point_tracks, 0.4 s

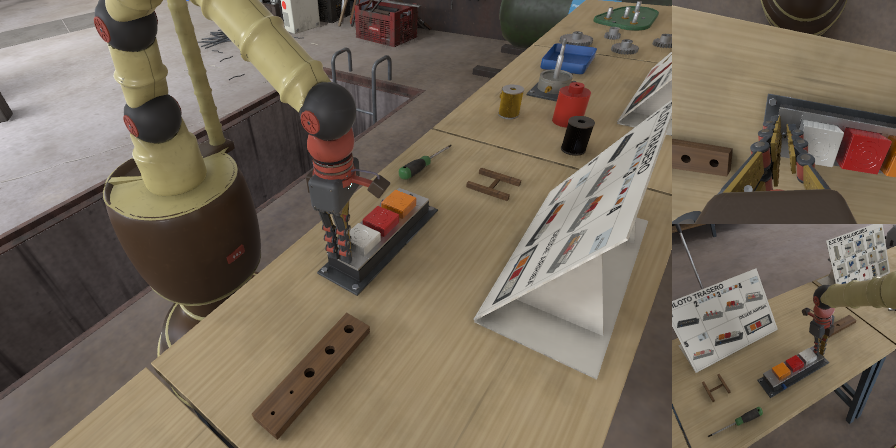R 11 46 815, 8 76 65, 44 -61 66, 8. Base. Camera 628, -8 -76 -65
0: (335.9, 196.5, 0.737)
1: (337.9, 252.5, 0.805)
2: (344.3, 242.8, 0.824)
base: (0.000, 0.000, 0.000)

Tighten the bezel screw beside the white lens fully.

0: (336.0, 196.4, 0.736)
1: (336.2, 255.2, 0.800)
2: (346.2, 240.2, 0.828)
